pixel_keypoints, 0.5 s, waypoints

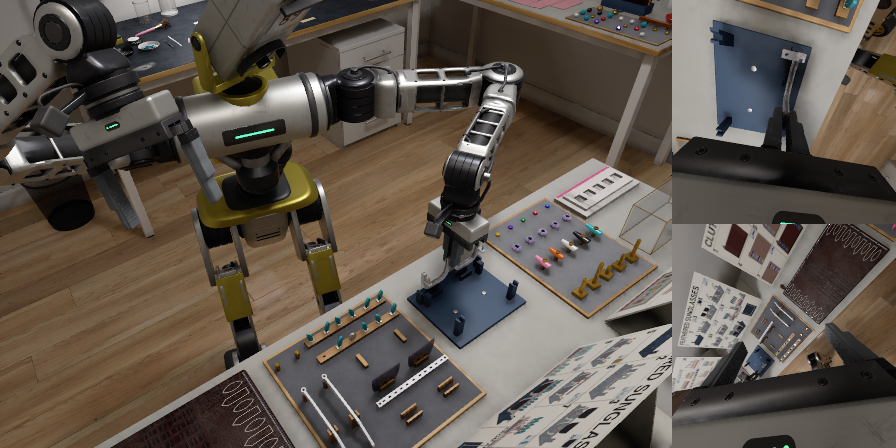R -198 -22 593, 35 87 34, -92 25 30, 110. L 228 66 982, 5 75 66, -57 -52 63, 7. Base. Camera 799, -5 -75 -66

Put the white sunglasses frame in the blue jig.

R284328500 L621486509610551505618560510 B500500500
